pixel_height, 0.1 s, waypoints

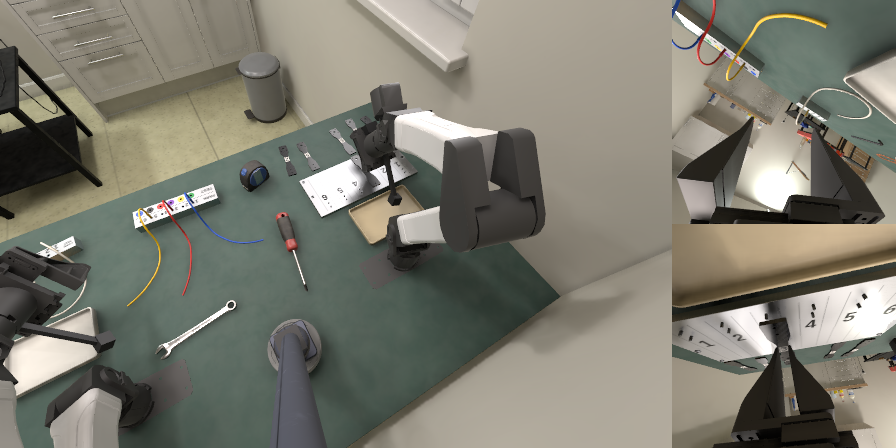R 82 588 505, -29 81 51, -87 0 -50, 13. L -482 509 169, -35 54 77, -73 36 -58, 75. Camera 629, 0 87 50, 100 0 0

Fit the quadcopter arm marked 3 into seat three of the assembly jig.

R367168039502501499491
